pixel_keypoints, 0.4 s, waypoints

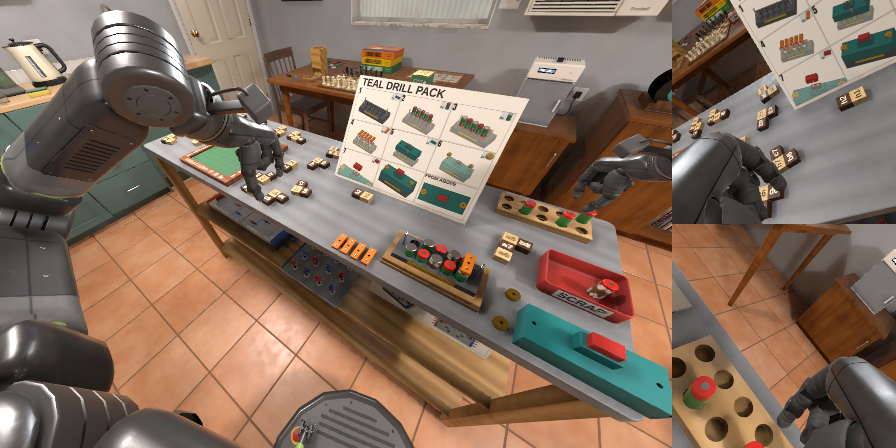R 562 -53 508, 4 68 73, 24 -72 66, 18, tips 15 24 124, 15 71 126, 7 43 74, -10 40 66, -21 39 60. L -125 -80 419, 5 68 73, -31 70 -64, 39, tips 15 -9 124, 15 -84 125, 6 -43 74, -10 -40 66, -21 -39 60. Base. Head 18 40. Camera 417, -4 -68 -73

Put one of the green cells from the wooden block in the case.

R776420566737493552729474558t500500500i500500500m500500500r500500499l500500500 L412336500426448505441423496t501499500i500500500m500500500r500500500l500500500 B500500500
